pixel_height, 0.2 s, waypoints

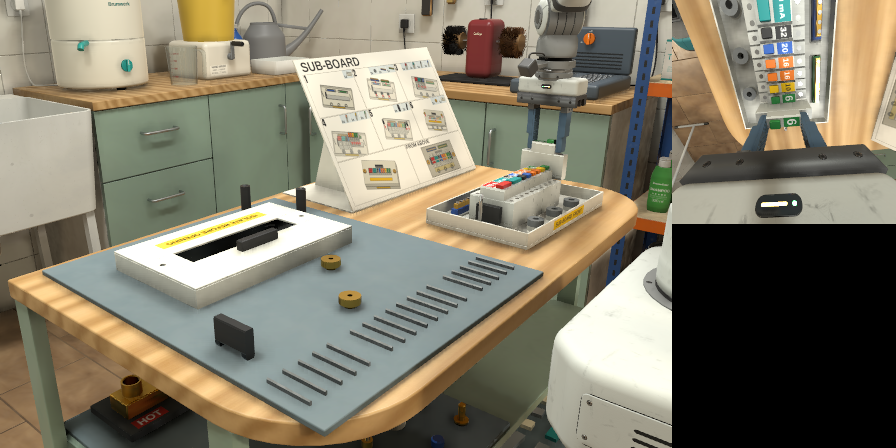R 388 257 1154, 0 100 0, -73 0 68, 44. Base. Camera 373, 0 34 94, 100 1 0

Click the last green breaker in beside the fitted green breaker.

R544158087500500500490 B500500500
